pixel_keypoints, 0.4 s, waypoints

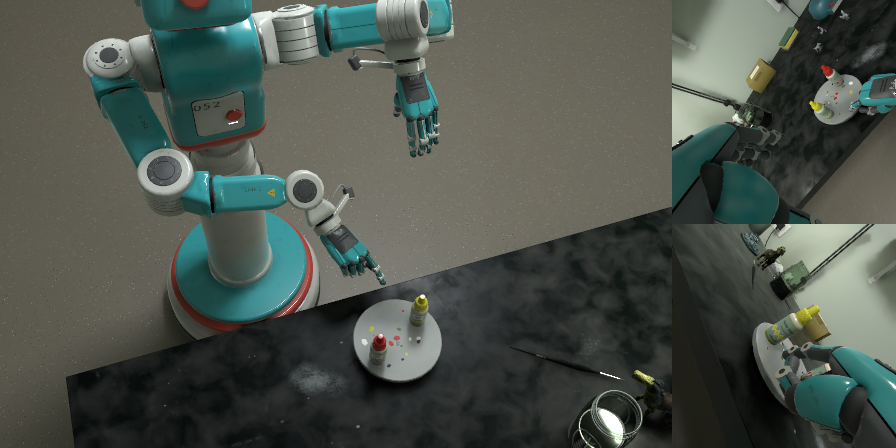R 38 77 1162, 19 72 67, 65 41 -63, 0, tips 22 52 62, 19 73 80, 4 26 42, -6 25 39, -14 24 36. L 102 -133 1060, -2 55 84, -31 -80 52, 63, tips 10 8 81, 14 -69 82, 3 -70 83, -8 -70 80, -19 -69 68. Camera 1058, 2 -55 -84

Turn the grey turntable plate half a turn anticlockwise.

R523522508t501500500i500500500m500500500l500500500 L578272500559330500579393500
